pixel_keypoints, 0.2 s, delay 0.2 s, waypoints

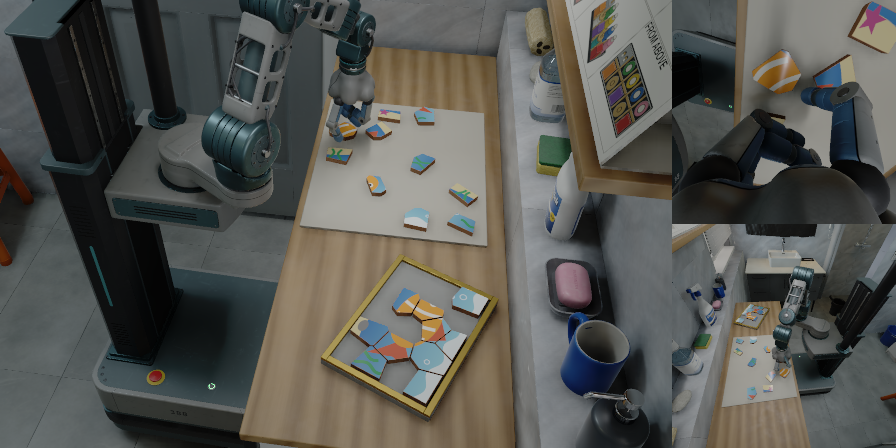R 34 -230 1622, -1 71 70, 78 45 -44, 0, tips 0 22 127, 43 0 158, 0 -18 94, -43 0 157. Base. Camera 1047, 2 -71 -71

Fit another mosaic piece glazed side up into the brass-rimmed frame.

R511280519506340518513345518t500506494i500500500m500495499r499500500 B500500500
